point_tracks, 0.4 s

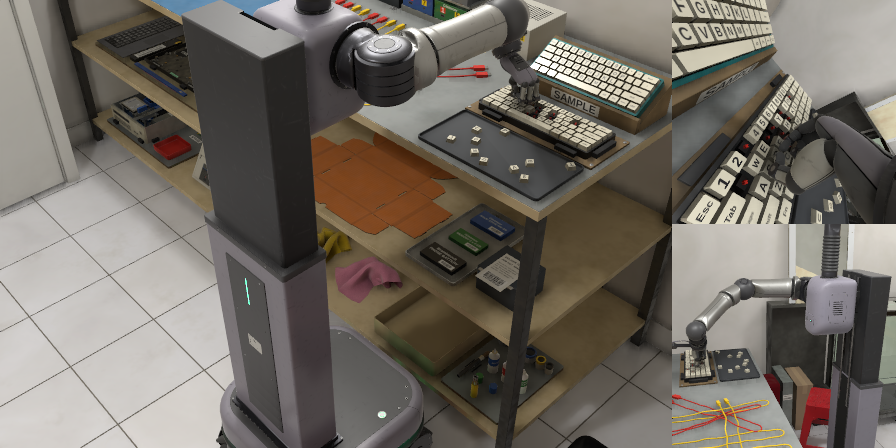R 420 -272 1822, 4 78 62, 55 50 -66, 0, tips 15 32 91, 16 47 92, 6 36 62, -8 34 55. Base. Camera 976, -4 -78 -62
0: (527.4, 53.8, 1.747)
1: (518.4, 100.6, 1.828)
2: (524.7, 104.2, 1.815)
3: (0.015, 0.032, 0.091)
4: (0.016, 0.047, 0.092)
5: (0.006, 0.036, 0.062)
6: (-0.008, 0.034, 0.055)
base: (0.000, 0.000, 0.000)

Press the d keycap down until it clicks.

0: (527.1, 57.3, 1.752)
1: (518.1, 103.8, 1.833)
2: (524.4, 107.4, 1.820)
3: (0.015, 0.032, 0.090)
5: (0.005, 0.036, 0.063)
